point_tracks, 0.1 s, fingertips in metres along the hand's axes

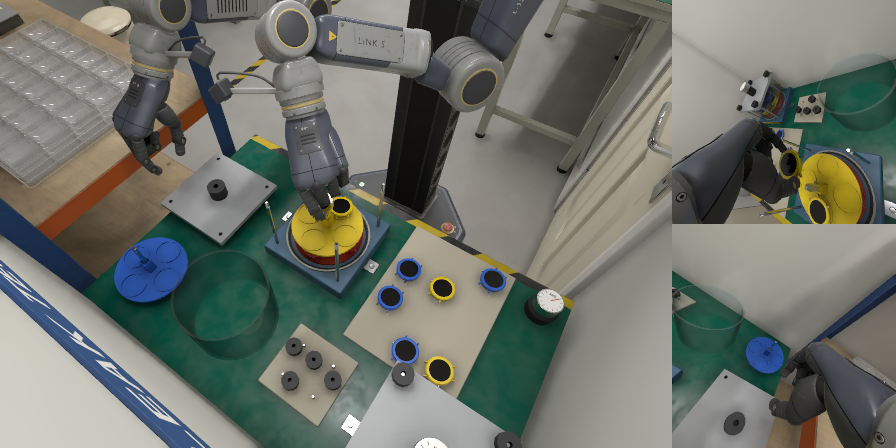R -288 -112 695, 9 59 81, -57 69 -44, 22, tips 15 21 125, 15 72 126, 6 44 74, -10 40 66, -21 40 59. L -27 -37 629, 17 52 84, -15 -83 54, 25, tips 16 -18 124, 15 -73 125, 6 -45 63, -10 -42 56, -22 -41 51. Base. Camera 691, -2 -54 -84
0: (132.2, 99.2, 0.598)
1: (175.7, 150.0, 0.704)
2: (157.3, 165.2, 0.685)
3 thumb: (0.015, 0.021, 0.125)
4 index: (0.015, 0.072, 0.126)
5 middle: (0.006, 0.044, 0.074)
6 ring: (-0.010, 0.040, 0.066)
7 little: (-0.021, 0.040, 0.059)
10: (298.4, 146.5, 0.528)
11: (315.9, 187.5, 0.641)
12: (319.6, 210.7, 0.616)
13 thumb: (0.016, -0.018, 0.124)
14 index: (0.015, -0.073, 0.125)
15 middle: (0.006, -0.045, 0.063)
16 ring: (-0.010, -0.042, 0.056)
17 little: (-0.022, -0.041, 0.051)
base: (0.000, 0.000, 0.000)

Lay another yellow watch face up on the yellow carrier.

0: (132.3, 99.1, 0.598)
1: (175.7, 150.0, 0.704)
2: (157.5, 165.1, 0.685)
4 index: (0.015, 0.073, 0.126)
7 little: (-0.021, 0.039, 0.060)
10: (288.9, 157.6, 0.543)
11: (307.9, 199.0, 0.652)
12: (310.9, 214.1, 0.636)
13 thumb: (0.017, -0.033, 0.121)
14 index: (0.017, -0.058, 0.122)
16 ring: (-0.011, -0.042, 0.056)
17 little: (-0.021, -0.041, 0.051)
